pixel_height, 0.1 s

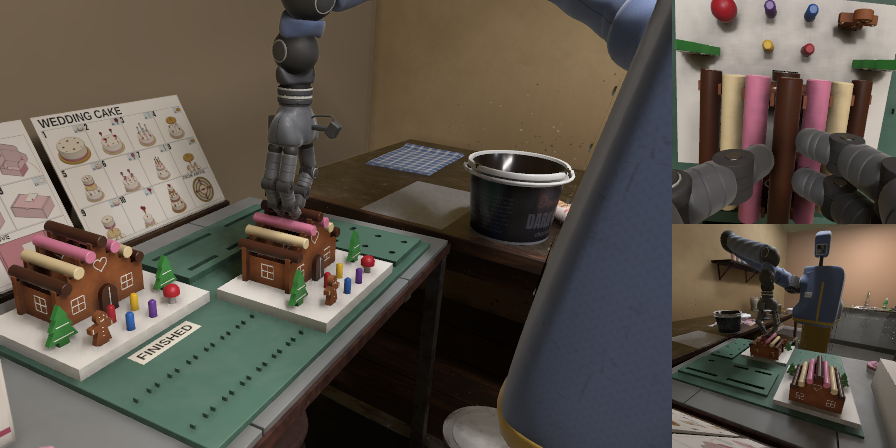R -65 338 983, -1 100 -2, -45 -2 -89, 13, tips 0 -19 177, 15 17 178, -15 17 178. Camera 503, 1 36 93, 100 -4 0

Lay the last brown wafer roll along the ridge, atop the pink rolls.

R292202165500500500487t500503499i500497499m500498499
